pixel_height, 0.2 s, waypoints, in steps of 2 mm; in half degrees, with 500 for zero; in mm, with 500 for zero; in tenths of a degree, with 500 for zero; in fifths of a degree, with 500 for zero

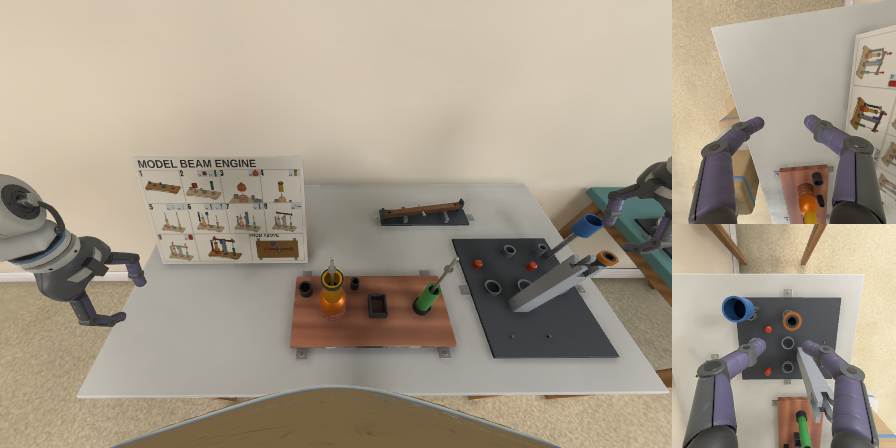R 534 376 276, 17 98 -1, -3 -1 -100, 42, tips 0 -30 146, 0 29 147. L -373 433 172, 0 100 0, 8 0 100, 47, tips 0 32 146, 0 -31 147. Base. Head 0 52. Camera 1385, 0 79 62, 100 0 0

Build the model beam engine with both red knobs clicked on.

R626243494500489495501t500500500i500501500 L128297476t500500500i500499500 B500500500 E499500
